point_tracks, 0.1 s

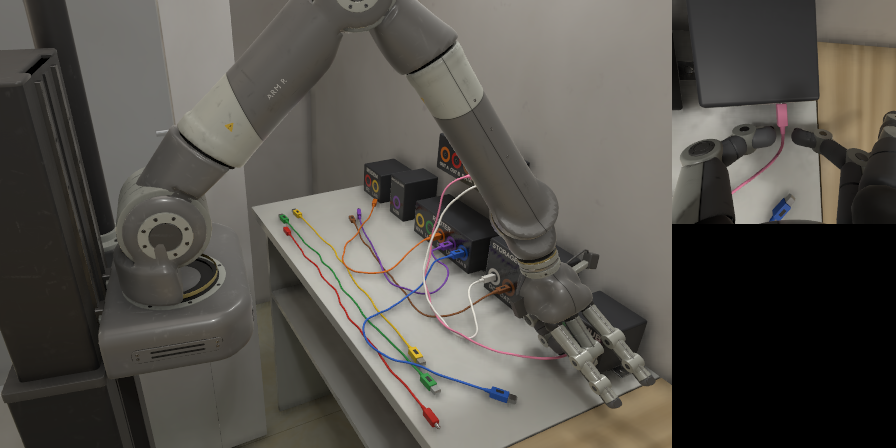R 385 218 885, 40 86 33, 30 22 -93, 18, tips 0 -22 158, 30 125 157, 0 19 160, -30 124 158. Camera 648, 0 -88 -47
0: (549.4, 296.2, 0.846)
1: (560.6, 350.1, 0.903)
2: (576.8, 360.4, 0.868)
3: (0.000, -0.022, 0.158)
4: (0.030, 0.125, 0.157)
5: (0.000, 0.019, 0.160)
6: (-0.030, 0.124, 0.158)

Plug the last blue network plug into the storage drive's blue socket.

0: (549.5, 296.3, 0.844)
1: (560.6, 350.2, 0.902)
2: (577.0, 360.7, 0.866)
6: (-0.030, 0.125, 0.157)
